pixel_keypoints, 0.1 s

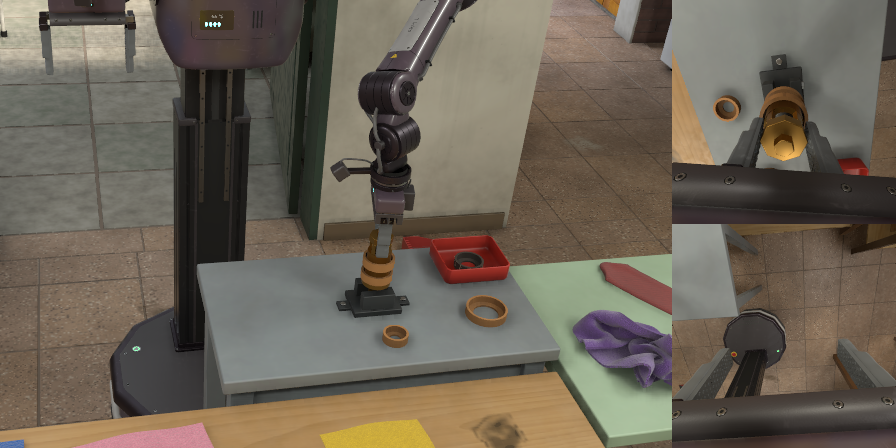R -383 -248 1555, -8 84 54, -96 7 -26, 110. L 80 32 1752, -8 84 54, -3 -54 84, 42. Base. Camera 1094, 8 -84 -53

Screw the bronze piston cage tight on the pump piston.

R251152500 L551438501543508504544546496 B500500500
